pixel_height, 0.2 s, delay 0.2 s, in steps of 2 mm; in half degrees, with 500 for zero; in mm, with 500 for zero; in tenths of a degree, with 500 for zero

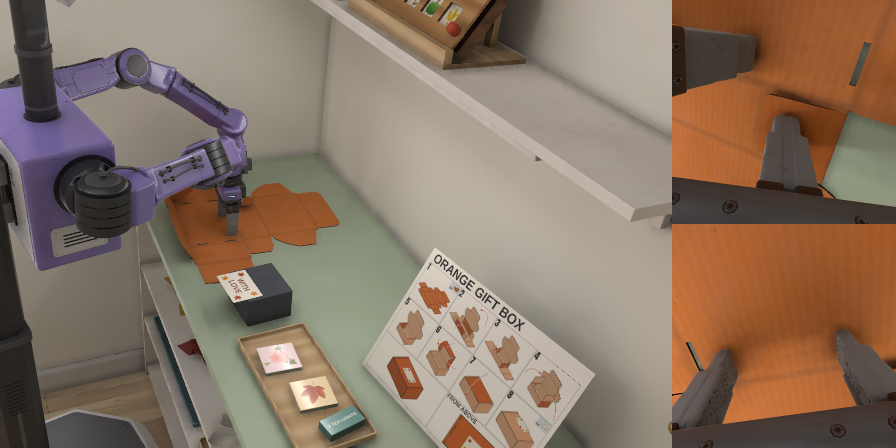R -199 1059 1673, 1 100 0, -36 0 93, 88. L -185 1050 1786, 14 93 -35, -33 38 86, 0. Base. Camera 1874, 5 53 85, 100 -9 0

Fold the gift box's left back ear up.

R226224401500500501501 L234180429501500500500 B500500500
